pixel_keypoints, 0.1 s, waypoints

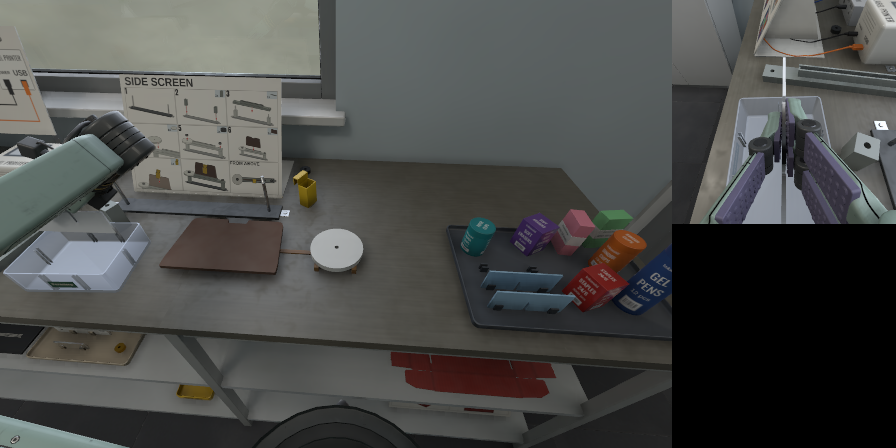R -519 -24 535, -82 38 43, 5 -70 72, 2. Base. Head 0 44. Camera 510, 0 -72 -69

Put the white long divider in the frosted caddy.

R245451535212497531219488523 B500501500 E501500
